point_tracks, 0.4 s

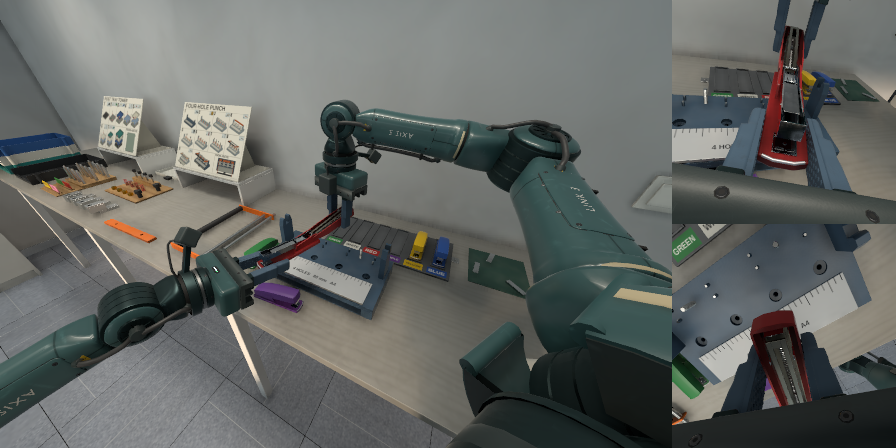R 7 -12 515, -1 84 54, 70 39 -60, 30. L -114 69 428, 71 -22 67, 70 39 -60, 34. Base. Camera 1340, 0 -83 -55
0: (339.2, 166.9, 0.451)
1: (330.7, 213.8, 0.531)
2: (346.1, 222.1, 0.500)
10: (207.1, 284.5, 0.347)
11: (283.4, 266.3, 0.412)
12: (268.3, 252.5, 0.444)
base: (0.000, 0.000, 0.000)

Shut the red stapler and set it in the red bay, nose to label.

0: (335.2, 151.7, 0.427)
1: (328.0, 203.5, 0.506)
2: (342.7, 210.8, 0.478)
10: (207.0, 284.9, 0.347)
11: (281.2, 264.7, 0.416)
12: (270.1, 254.5, 0.440)
